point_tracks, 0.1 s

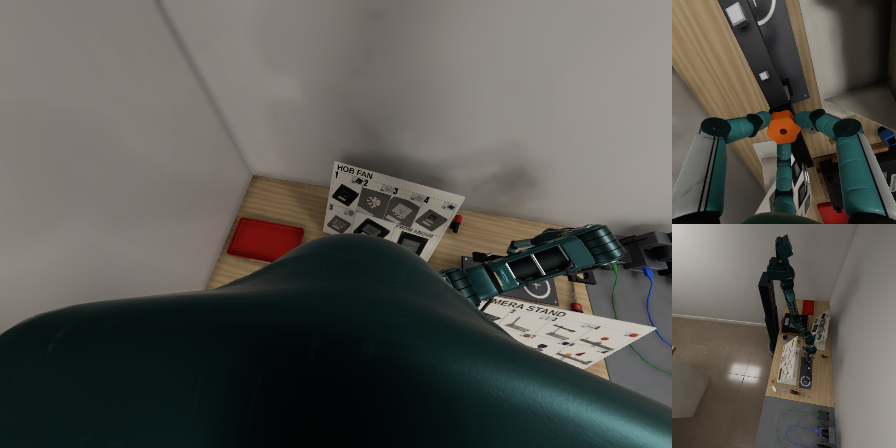R 537 100 642, 0 40 92, -87 45 -20, 33, tips 0 -26 151, 21 12 151, -21 12 151. Base. Camera 1691, 0 -41 -91
0: (560.7, 244.9, 0.532)
1: (528.7, 253.6, 0.648)
2: (515.7, 262.5, 0.637)
3: (0.000, -0.026, 0.151)
4: (0.021, 0.012, 0.151)
5: (-0.021, 0.012, 0.151)
base: (0.000, 0.000, 0.000)

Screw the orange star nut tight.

0: (561.2, 244.3, 0.532)
1: (527.1, 254.6, 0.646)
2: (517.9, 260.8, 0.638)
3: (0.000, -0.014, 0.146)
4: (0.005, 0.003, 0.143)
5: (-0.005, 0.002, 0.143)
